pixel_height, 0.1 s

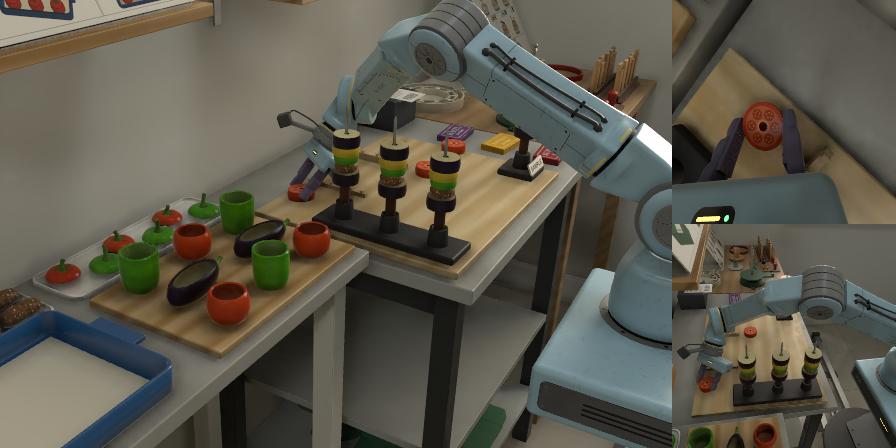R -59 603 1382, -57 79 -21, -35 0 94, 44. Camera 636, 1 45 90, 100 -2 0

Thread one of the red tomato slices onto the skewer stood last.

R299173053500500500498
